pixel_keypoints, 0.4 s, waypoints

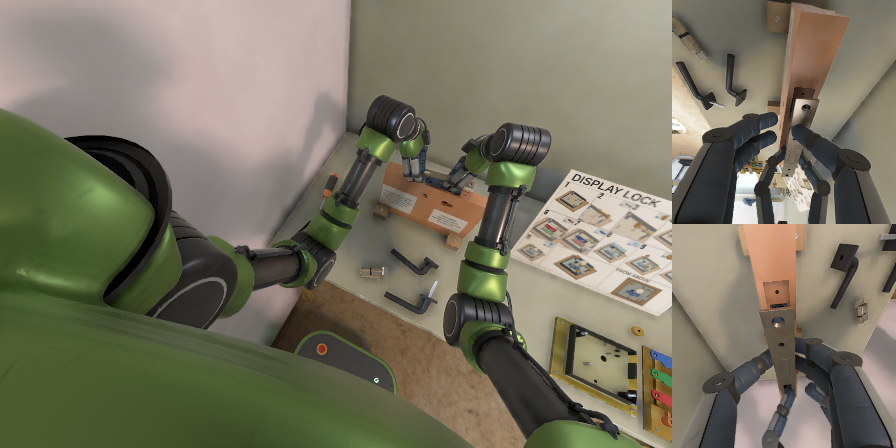R 305 -117 739, -28 37 89, -45 77 -46, 8, tips 0 -13 145, 12 12 146, -12 12 146. L 226 -138 742, 38 58 72, 44 -80 41, 15, tips 0 17 145, 12 -15 147, -12 -15 147. Base. Camera 825, 0 -48 -88

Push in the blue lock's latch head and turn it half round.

R648391488615427488614435492t500530482i500477489m500476488 L569366567580425520577432518t500499501i500500500m500500500 B500500500
